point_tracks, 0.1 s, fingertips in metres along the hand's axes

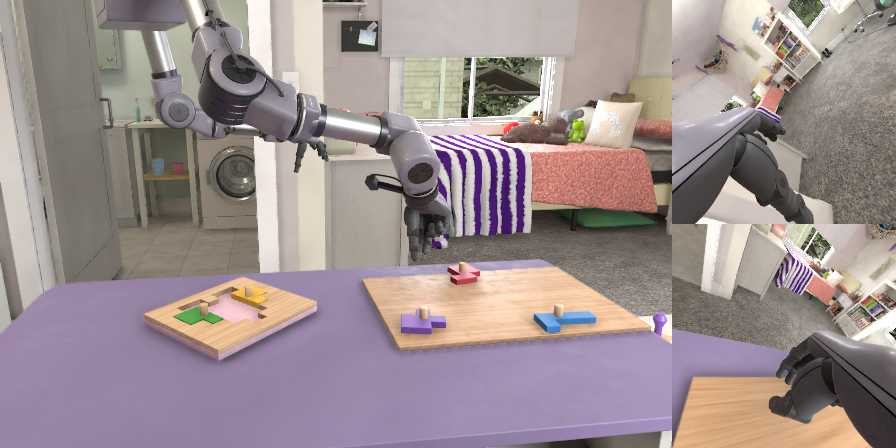R 162 51 1056, 0 96 28, 41 -25 88, 26, tips 15 27 125, 22 67 125, 5 67 125, -11 40 66, -27 38 59. L -84 -205 1798, 8 81 58, -80 40 -45, 96, tips 15 12 123, 26 -105 124, 5 -106 125, -16 -106 122, -40 -102 103. Base. Camera 413, -1 -96 -27
0: (419.9, 189.6, 1.022)
1: (413.8, 252.4, 1.036)
2: (420.1, 245.6, 1.076)
3 thumb: (0.015, 0.027, 0.125)
4 index: (0.022, 0.067, 0.125)
5 middle: (0.005, 0.067, 0.125)
6 ring: (-0.011, 0.040, 0.066)
7 little: (-0.027, 0.038, 0.059)
10: (306.0, 129.8, 1.728)
11: (295.8, 168.3, 1.772)
12: (323.8, 156.2, 1.824)
13 thumb: (0.015, 0.012, 0.123)
14 index: (0.026, -0.105, 0.124)
15 middle: (0.005, -0.106, 0.125)
16 ring: (-0.016, -0.106, 0.122)
17 little: (-0.040, -0.102, 0.103)
base: (0.000, 0.000, 0.000)

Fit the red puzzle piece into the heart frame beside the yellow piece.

0: (442.8, 188.8, 1.038)
1: (435.4, 250.5, 1.052)
2: (444.2, 244.4, 1.089)
5 middle: (0.005, 0.066, 0.125)
6 ring: (-0.012, 0.040, 0.065)
7 little: (-0.027, 0.038, 0.060)
10: (306.0, 129.7, 1.729)
11: (295.8, 168.3, 1.772)
12: (323.9, 156.1, 1.825)
